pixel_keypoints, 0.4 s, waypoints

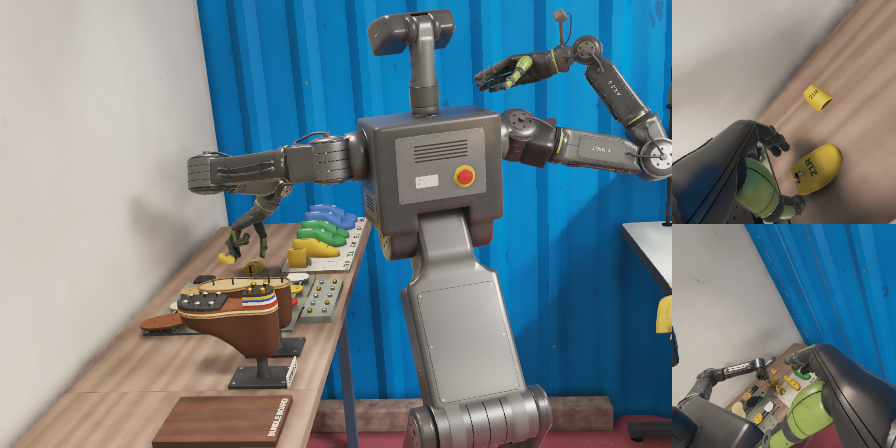R 372 -337 1736, -83 55 -14, -36 -32 88, 96, tips 15 -12 123, 21 106 124, 4 106 125, -13 107 122, -28 104 102. L -243 83 2057, 6 99 15, 97 -2 -25, 59, tips 15 -10 125, 23 -84 126, 7 -84 126, -10 -40 66, -21 -39 59. Base. Camera 694, -9 -95 -29

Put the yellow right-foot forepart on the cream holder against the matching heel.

R694249500668293500642282500t500500500 L412498505428560506404560505t500501500i500499500m500499500r500500500l500500499 B500500500
